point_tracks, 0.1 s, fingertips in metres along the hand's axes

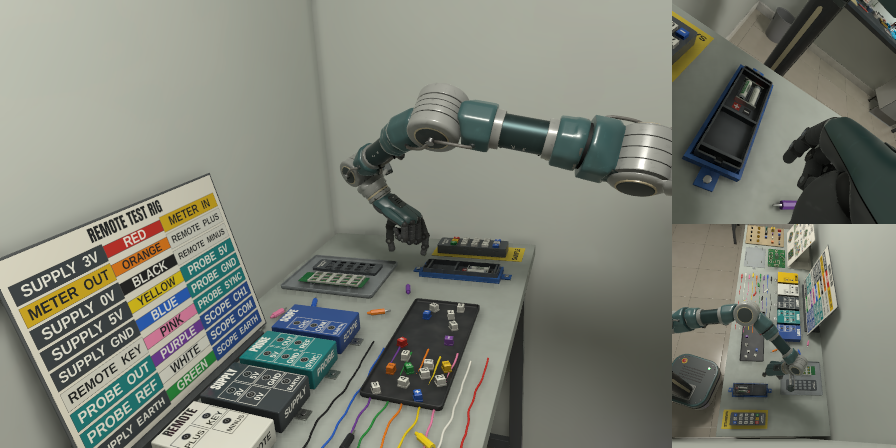R 170 57 1286, 10 94 33, 84 10 -53, 44, tips 15 6 125, 15 87 125, 6 44 75, -10 40 66, -22 39 59. Base. Camera 561, -10 -94 -32
0: (403.8, 198.9, 1.247)
1: (394.4, 245.5, 1.303)
2: (419.1, 248.8, 1.269)
3 thumb: (0.015, 0.006, 0.125)
4 index: (0.015, 0.087, 0.125)
5 middle: (0.006, 0.044, 0.075)
6 ring: (-0.010, 0.040, 0.066)
7 little: (-0.022, 0.039, 0.059)
base: (0.000, 0.000, 0.000)

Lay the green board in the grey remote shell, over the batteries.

0: (384.1, 200.3, 1.249)
1: (374.1, 248.5, 1.296)
2: (400.8, 248.3, 1.281)
3 thumb: (0.015, 0.007, 0.124)
5 middle: (0.007, 0.044, 0.074)
6 ring: (-0.010, 0.041, 0.066)
7 little: (-0.021, 0.039, 0.059)
